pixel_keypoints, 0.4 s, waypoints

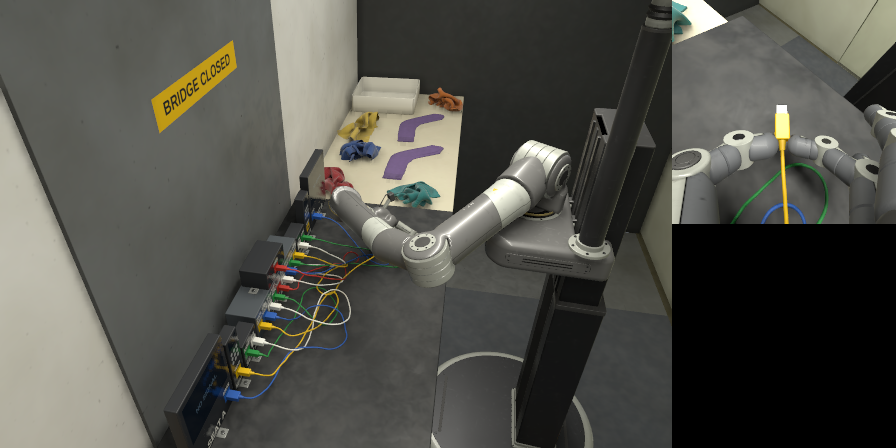R 215 44 1643, 69 36 62, 48 42 -77, 8, tips 0 -18 159, 30 92 177, 0 13 161, -30 92 177. Camera 1047, -3 -82 -58

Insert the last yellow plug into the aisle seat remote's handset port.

R541497499562514497566518502t500511493i500502499m500482489r500502499
